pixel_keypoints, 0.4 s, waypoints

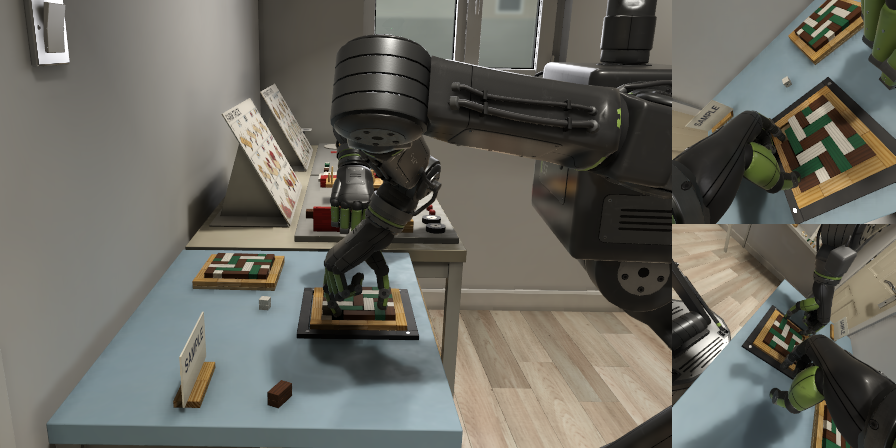R 46 35 1108, -1 96 28, -2 28 -96, 20, tips 15 22 124, 15 71 126, 6 44 74, -10 40 66, -21 39 60. L 35 123 944, 16 95 28, 99 -15 -6, 36, tips 15 -12 125, 15 -81 126, 6 -44 74, -10 -40 66, -22 -39 59. Base. Camera 419, 1 -96 -28

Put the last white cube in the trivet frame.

R496442468496537472494549466t500500500i500500500m500499499l499500500 L502479447527597444498599450t500490500i500510500m500500500r500500500l500500500 B500500500
